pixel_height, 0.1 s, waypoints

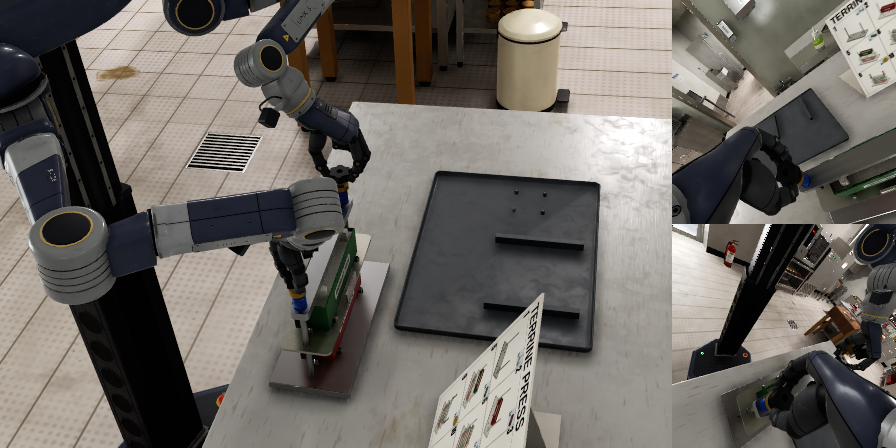R -151 906 974, 0 100 0, -38 0 92, 28, tips 15 24 124, 24 65 125, 6 68 125, -10 40 63, -21 39 57. L -79 907 1230, 0 100 0, -99 0 13, 28, tips 15 -24 124, 24 -67 125, 7 -66 125, -10 -40 60, -21 -40 54. Base. Camera 1151, -6 64 77, 100 10 0

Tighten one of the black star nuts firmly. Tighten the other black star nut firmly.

R293275246500569500484t503528491i498486496m500484494r500500496l500500498 L339171244500568500486t503472491i498513496m499515494r500499498l500499498 B500500500
